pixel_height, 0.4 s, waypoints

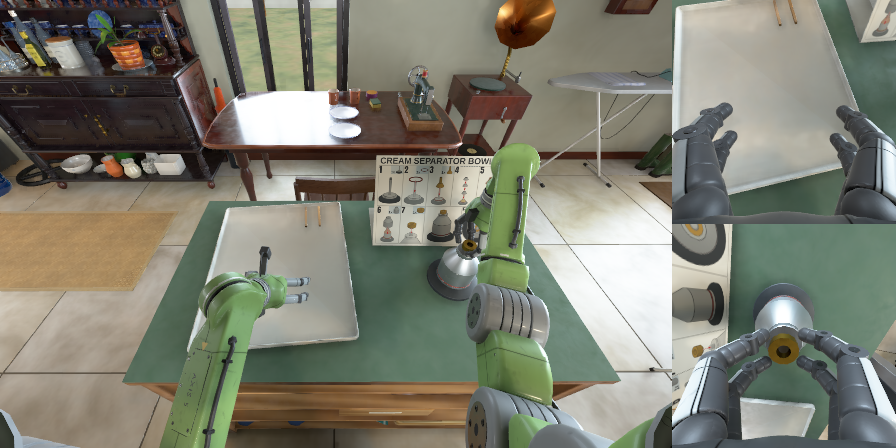R 359 566 473, 0 100 0, 25 0 -97, 30, tips 19 -23 146, 18 23 146, -18 23 146, -18 -23 146. L -140 588 364, 9 78 62, 99 0 -14, 116, tips 19 66 147, 18 -66 147, -18 -66 147, -18 66 146. Base. Camera 737, 0 72 70, 100 0 0

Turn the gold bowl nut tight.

R469244170500501500491t500504500i500495500m500496500r500505500 L278284149500500500501t500500500i500500500m500500500r500500501 B500500500
